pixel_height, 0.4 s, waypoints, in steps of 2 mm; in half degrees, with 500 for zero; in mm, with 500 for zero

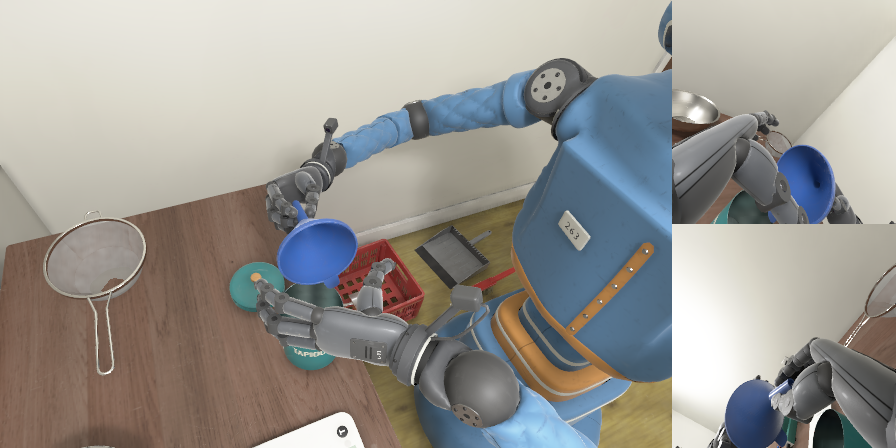R -39 480 438, 28 -26 -92, -96 0 -29, 8, tips 17 32 123, 24 57 125, 6 55 124, -13 50 121. L 3 445 301, -29 24 93, 96 0 30, 96, tips 17 35 108, 32 -128 109, 6 -128 110, -20 -128 107. Camera 1491, 3 76 66, 100 -4 0

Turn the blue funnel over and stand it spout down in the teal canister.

R298212506500500500492t503513496i499489496m500498499r500500500 L317254516508497503500t500493507i499509507m500508507r501508507
